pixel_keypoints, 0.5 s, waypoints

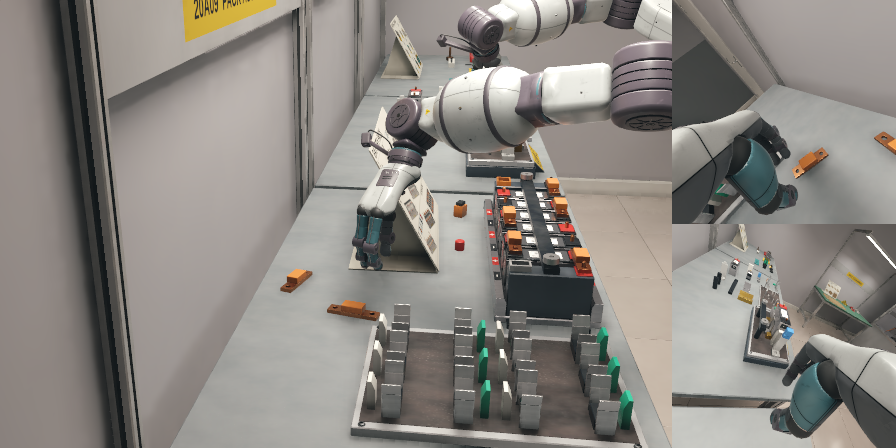R 386 -294 2010, 0 94 35, 54 -29 79, 25, tips 21 26 153, 22 89 154, 8 54 93. L 79 55 1453, 1 94 35, 45 -32 84, 44, tips 21 -26 153, 33 -90 154, 9 -90 154. Base. Camera 660, 0 -94 -35

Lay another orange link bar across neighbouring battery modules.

R650260500644332502649328499t500500500i499500500m500501500 L526491491533571494520592488t500501500m500500500 B500500500
